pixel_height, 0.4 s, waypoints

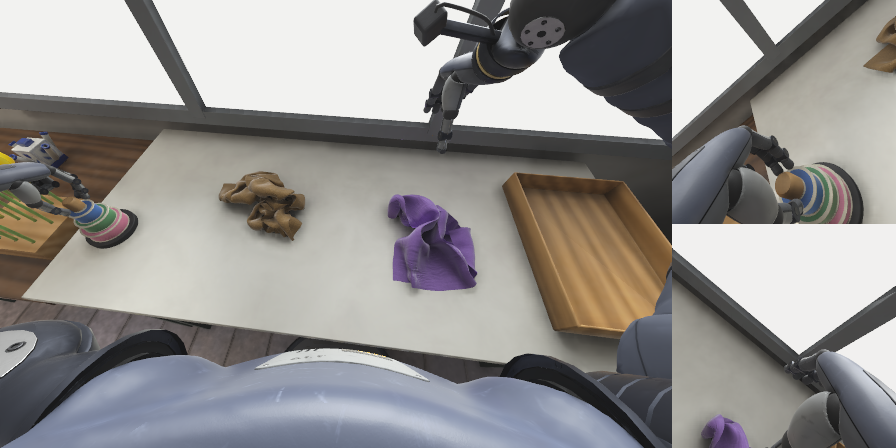R 185 254 373, 0 100 0, 6 0 100, 96, tips 15 -12 123, 21 106 124, 4 106 125, -13 107 122, -28 104 102. L -614 415 318, 0 100 0, -13 0 -99, 34, tips 15 -22 125, 24 -71 126, 6 -72 126, -10 -41 63, -22 -40 57. Base. Head 3 58. Camera 535, 0 85 53, 100 0 0

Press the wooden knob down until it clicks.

R435124282 L059194146500500500499t500500500i500500500m500500500r500500503l501500502
